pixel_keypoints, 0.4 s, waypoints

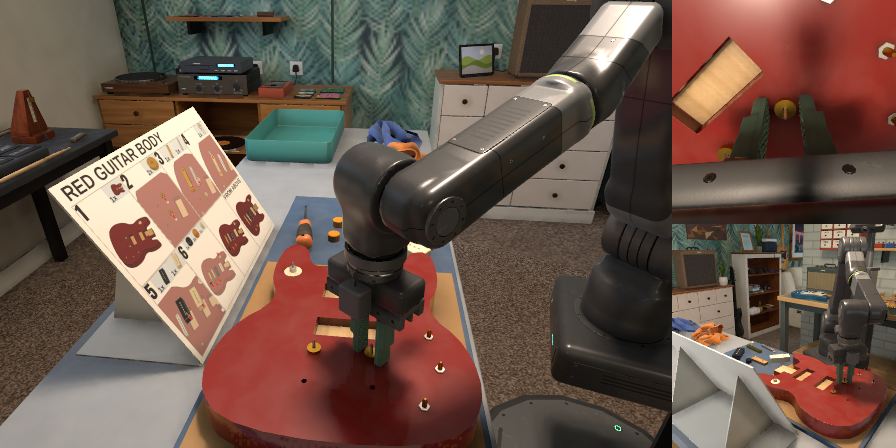R 45 156 562, 0 88 47, 73 32 -61, 25. Camera 471, 0 -88 -47

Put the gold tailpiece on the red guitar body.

R540547487522655489549681488
